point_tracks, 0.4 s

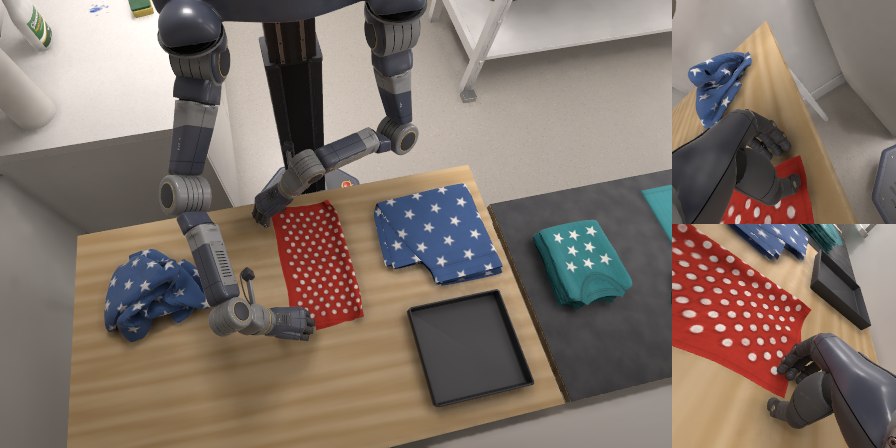R -110 254 1019, -1 40 92, 100 -8 5, 32, tips 15 23 124, 21 70 125, 4 70 125, -13 70 122, -28 73 109. L -184 -37 1144, -1 40 92, 95 -28 14, 32, tips 15 -23 124, 21 -70 126, 4 -70 125, -12 -71 121, -28 -72 109. Base. Camera 1852, 1 -40 -92
0: (288.0, 312.2, 0.910)
1: (282.4, 322.2, 1.018)
2: (302.4, 320.4, 1.021)
3: (0.015, 0.023, 0.124)
4: (0.021, 0.070, 0.125)
5: (0.004, 0.070, 0.125)
6: (-0.013, 0.070, 0.122)
7: (-0.028, 0.073, 0.109)
10: (265.5, 190.6, 1.034)
11: (280.4, 207.9, 1.147)
12: (262.9, 212.9, 1.140)
13: (0.015, -0.023, 0.124)
14: (0.021, -0.070, 0.126)
15: (0.004, -0.070, 0.125)
16: (-0.012, -0.071, 0.121)
17: (-0.028, -0.072, 0.109)
base: (0.000, 0.000, 0.000)

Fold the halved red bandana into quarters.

0: (288.2, 312.9, 0.915)
1: (282.3, 322.5, 1.023)
2: (302.5, 320.7, 1.026)
4: (0.021, 0.071, 0.125)
5: (0.004, 0.070, 0.126)
6: (-0.013, 0.071, 0.122)
7: (-0.028, 0.072, 0.109)
10: (265.6, 191.0, 1.036)
11: (280.3, 208.3, 1.150)
12: (263.0, 213.2, 1.143)
14: (0.021, -0.070, 0.125)
16: (-0.013, -0.070, 0.121)
17: (-0.028, -0.072, 0.110)
